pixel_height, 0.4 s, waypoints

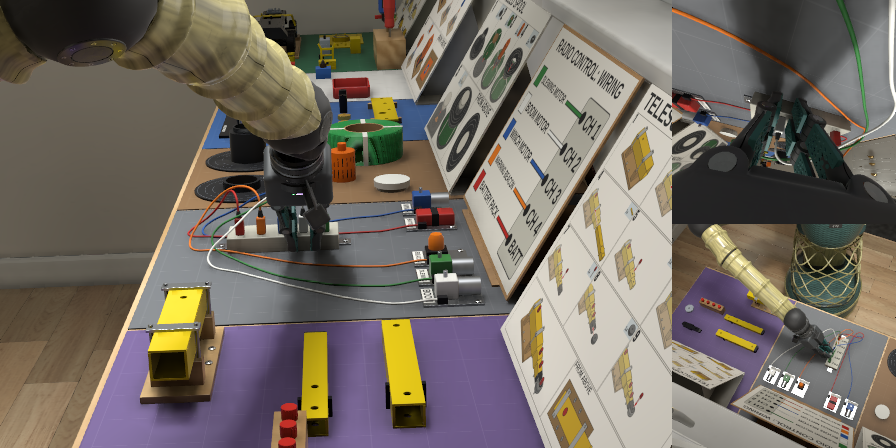R -60 455 1379, -1 78 62, -100 0 -1, 16. Camera 493, -1 31 95, 100 4 0

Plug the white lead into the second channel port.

R301221048500500500499
